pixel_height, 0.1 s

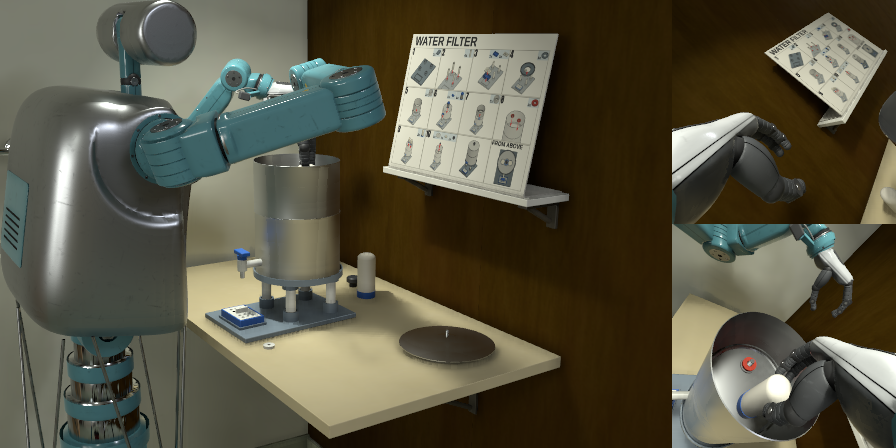R -62 273 1680, 0 100 0, 3 0 100, 39, tips 15 17 124, 24 71 126, 6 72 125. L -52 206 1925, 50 87 2, -87 50 -4, 46, tips 15 -16 124, 24 -77 125, 6 -78 126. Base. Camera 618, 0 23 97, 100 -1 0

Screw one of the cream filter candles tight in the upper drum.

R306167345499502500483t502520496i499492498m500495498 L313123413500500500499t500500500i500501500 B500500500
